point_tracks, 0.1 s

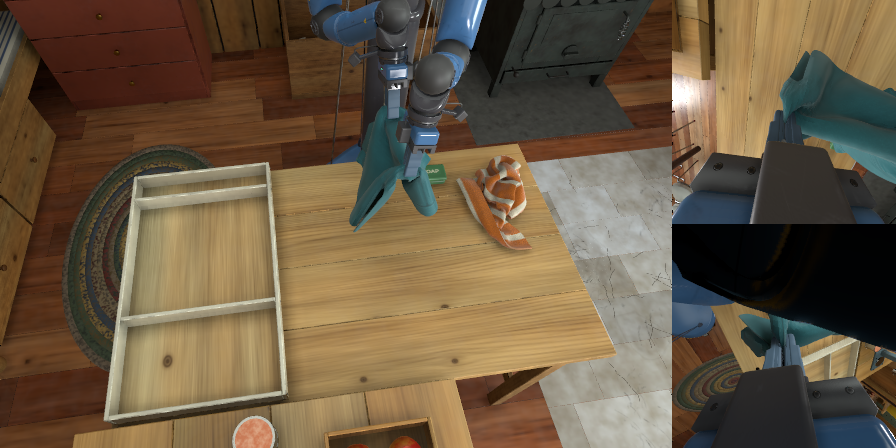R 138 -276 1100, 6 82 57, 14 56 -82, 8. L 166 -123 1002, -10 73 68, -15 -68 71, 5. Base. Camera 1107, 0 -53 -85
0: (391.4, 61.2, 1.032)
1: (389.6, 109.0, 1.112)
2: (392.4, 113.0, 1.089)
10: (421.0, 121.0, 0.921)
11: (407.2, 164.9, 1.011)
12: (410.2, 171.5, 0.993)
base: (0.000, 0.000, 0.000)

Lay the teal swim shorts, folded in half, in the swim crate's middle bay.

0: (393.4, 65.6, 1.038)
1: (391.5, 112.9, 1.118)
2: (393.9, 116.5, 1.098)
10: (422.9, 125.8, 0.927)
11: (408.9, 168.7, 1.018)
12: (412.1, 175.9, 0.999)
